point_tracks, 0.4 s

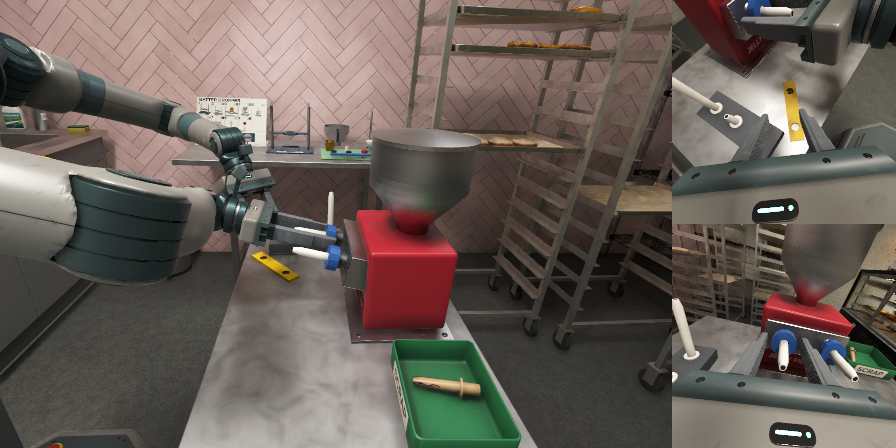R -16 25 722, 96 22 16, 8 34 -94, 60. L -160 30 860, 42 90 -10, -71 26 -65, 56. Base. Camera 440, 4 -91 -40
0: (268.1, 222.4, 0.703)
1: (325.8, 228.3, 0.760)
2: (328.2, 243.0, 0.685)
10: (249.1, 191.3, 0.873)
11: (255.4, 240.2, 0.836)
12: (281.7, 231.2, 0.885)
base: (0.000, 0.000, 0.000)

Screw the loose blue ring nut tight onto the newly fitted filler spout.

0: (268.5, 221.2, 0.703)
1: (322.0, 247.4, 0.750)
2: (332.5, 221.7, 0.695)
10: (249.0, 191.3, 0.873)
11: (255.4, 240.2, 0.836)
12: (281.6, 231.2, 0.885)
